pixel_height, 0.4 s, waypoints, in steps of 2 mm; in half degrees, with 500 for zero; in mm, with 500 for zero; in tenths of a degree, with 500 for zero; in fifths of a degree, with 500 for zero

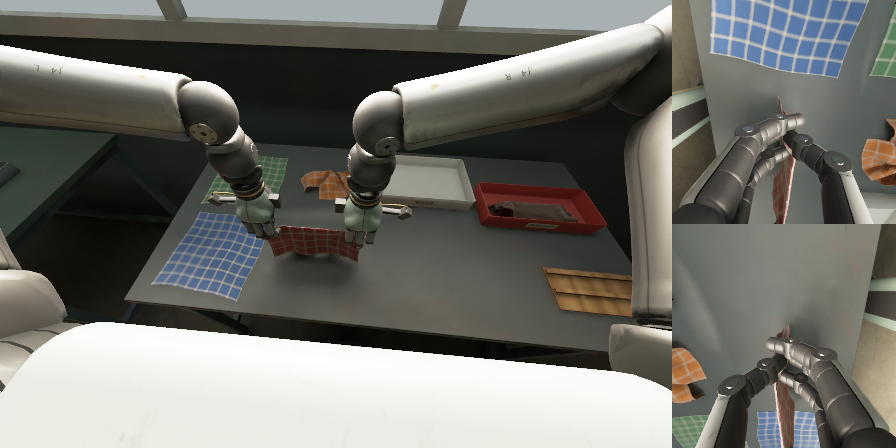R 56 478 283, 0 100 0, -9 0 -100, 0, tips 0 -5 144, 23 -10 140, 0 12 148, -23 -1 145. L -168 478 304, 1 100 1, 9 -1 100, 0, tips 0 8 144, 23 12 140, 0 -10 147, -23 2 145. Base. Head 5 56. Camera 1443, 0 83 56, 100 0 0

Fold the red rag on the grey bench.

R357228470500500500501t500523485i500499499m500481492r500491495 L274221470500500500500t500475485i500501499m500519492r500510495 B500500500 E497500
